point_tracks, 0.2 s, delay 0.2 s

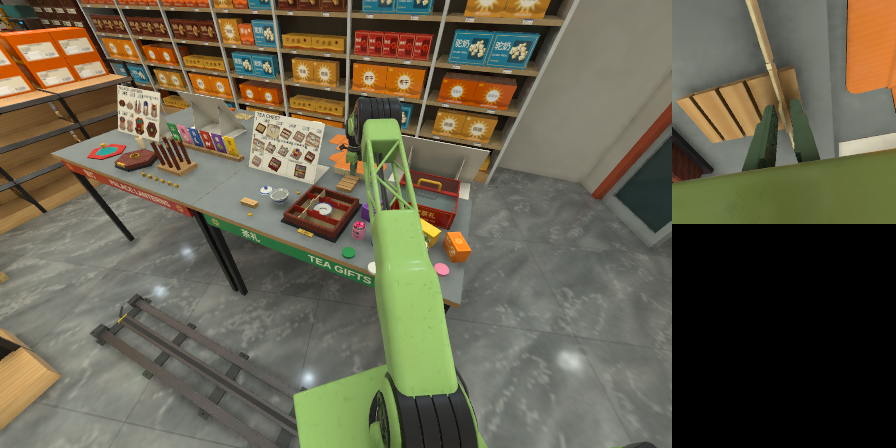R 92 -264 1322, 0 73 69, 44 -62 65, 18. Base. Head -16 43. Camera 745, 0 -73 -69
0: (353.5, 152.2, 1.240)
1: (351.0, 174.9, 1.310)
2: (353.8, 171.4, 1.335)
base: (0.000, 0.000, 0.000)
head: (-0.280, 0.758)

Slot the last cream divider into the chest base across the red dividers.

0: (353.4, 152.7, 1.242)
1: (351.6, 174.4, 1.318)
2: (353.1, 172.6, 1.331)
